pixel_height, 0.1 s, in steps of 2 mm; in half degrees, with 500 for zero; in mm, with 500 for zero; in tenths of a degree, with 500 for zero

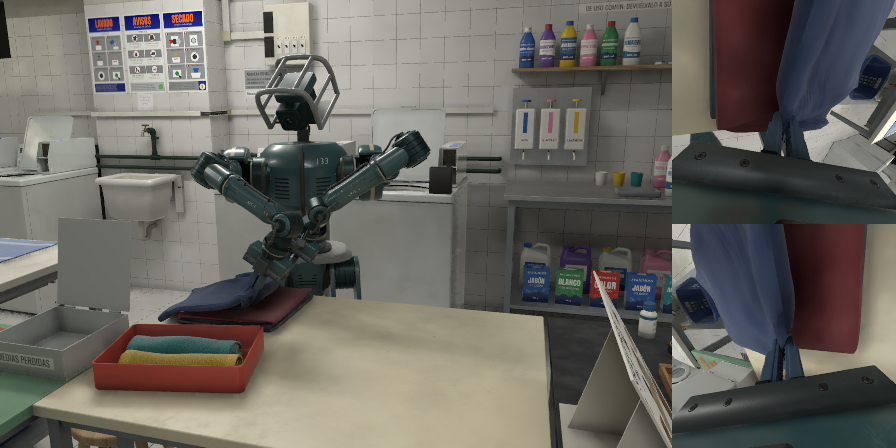R -223 486 1425, -48 86 17, 82 51 -27, 5. L -157 488 1602, -49 86 15, -82 -52 26, 7. Base. Camera 1397, 0 22 98, 100 2 0

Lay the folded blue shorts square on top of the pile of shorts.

R256294451500500499499 L287273450500500499499 B500500500
